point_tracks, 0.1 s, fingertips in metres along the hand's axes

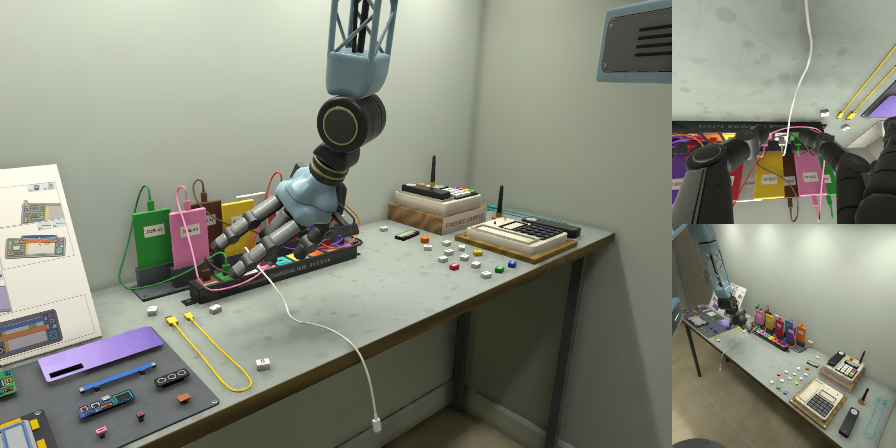R -86 50 874, -40 73 55, -73 11 -67, 40, tips 0 -33 176, 30 124 157, 0 30 178, -30 126 155. Base. Camera 1231, 0 -96 -29
0: (311.6, 200.3, 0.808)
1: (299.8, 248.9, 0.894)
2: (272.9, 253.8, 0.854)
3 thumb: (0.000, -0.033, 0.176)
4 index: (0.030, 0.124, 0.157)
5 middle: (0.000, 0.030, 0.178)
6 ring: (-0.030, 0.126, 0.155)
base: (0.000, 0.000, 0.000)

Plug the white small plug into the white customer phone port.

0: (335.8, 212.9, 0.766)
1: (321.2, 262.6, 0.852)
2: (293.9, 268.6, 0.812)
3 thumb: (0.000, -0.032, 0.176)
4 index: (0.030, 0.125, 0.157)
5 middle: (0.000, 0.031, 0.178)
6 ring: (-0.030, 0.126, 0.156)
